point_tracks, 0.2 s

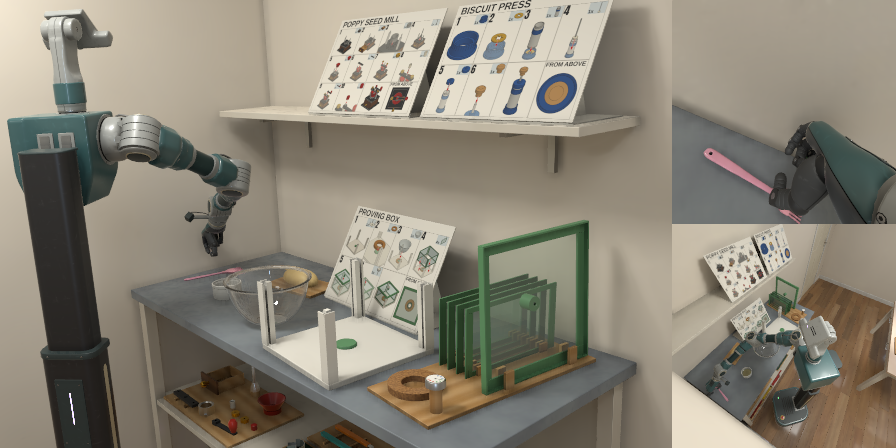R -438 112 2433, 5 97 23, -46 -19 87, 17, tips 17 25 106, 17 69 108, 6 44 74, -10 40 66, -21 39 60. Base. Camera 710, -5 -97 -23
0: (207.1, 221.7, 2.405)
1: (211.8, 256.1, 2.417)
2: (208.7, 253.8, 2.449)
3: (0.017, 0.025, 0.106)
4: (0.017, 0.069, 0.108)
5: (0.006, 0.044, 0.074)
6: (-0.010, 0.040, 0.066)
7: (-0.021, 0.039, 0.060)
base: (0.000, 0.000, 0.000)

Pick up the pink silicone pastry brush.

0: (208.0, 227.3, 2.410)
1: (212.7, 261.6, 2.422)
2: (209.6, 259.1, 2.454)
3: (0.017, 0.024, 0.107)
5: (0.006, 0.044, 0.075)
7: (-0.022, 0.039, 0.060)
